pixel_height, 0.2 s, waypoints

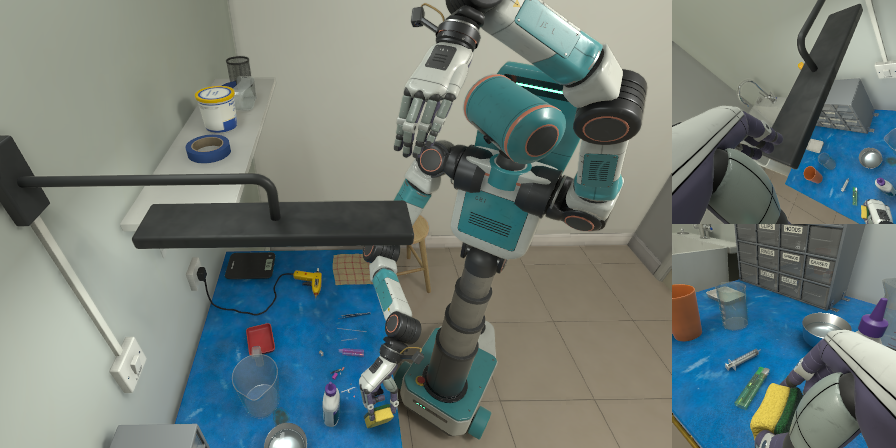R 104 1013 473, 18 83 -53, -94 -1 -33, 23, tips 15 17 123, 14 73 123, 7 35 84, -8 31 75, -18 32 68. L 132 298 597, 0 100 0, 59 0 81, 93, tips 15 10 122, 21 -103 119, 4 -105 123, -13 -106 119, -28 -102 98. Camera 1108, -1 63 77, 100 1 0

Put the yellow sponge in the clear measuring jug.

R378408092470516491485t500506499i500495500m500500500r500500500l500500500 L417132811500500500500
